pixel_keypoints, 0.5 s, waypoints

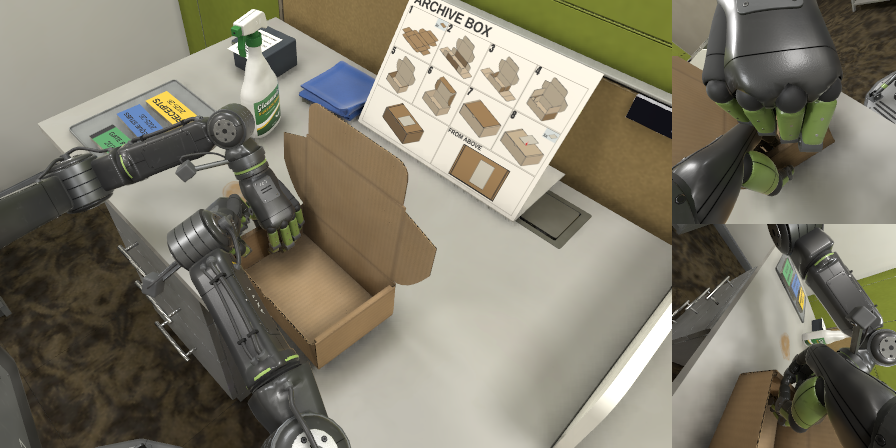R -154 32 903, 42 37 83, -49 -68 55, 0, tips 17 41 105, 19 50 106, 6 45 63, -10 43 56, -22 42 51. L -119 35 966, -2 64 77, -64 -60 49, 5, tips 15 -38 123, 20 -57 124, 4 -58 122, -12 -58 121, -28 -60 109. Base. Camera 781, 1 -65 -76

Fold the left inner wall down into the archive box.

R367501521413547517408535517t503518489i504484488m500500500r500500500l500500500 L431462494432522496441537493t500501500i500499500m500499500r500499500l500498500 B500500500
